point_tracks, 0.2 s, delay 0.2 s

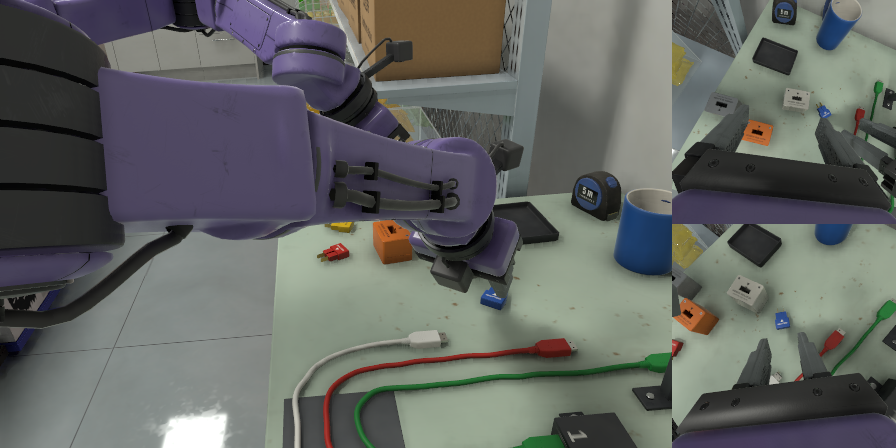R 167 60 610, 40 44 81, 81 24 -53, 39. L 102 -66 704, 63 57 53, 29 46 -84, 94. Camera 439, -6 -87 -49
0: (459.1, 231.0, 0.513)
1: (457.0, 268.1, 0.626)
2: (506.5, 283.3, 0.595)
10: (357.0, 111.0, 0.640)
11: (432.1, 190.3, 0.656)
12: (395.9, 157.4, 0.751)

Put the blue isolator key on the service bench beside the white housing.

0: (443.9, 195.7, 0.444)
1: (421.1, 238.7, 0.570)
2: (524.5, 268.3, 0.513)
10: (356.7, 110.7, 0.640)
11: (431.8, 189.9, 0.656)
12: (395.6, 157.2, 0.752)
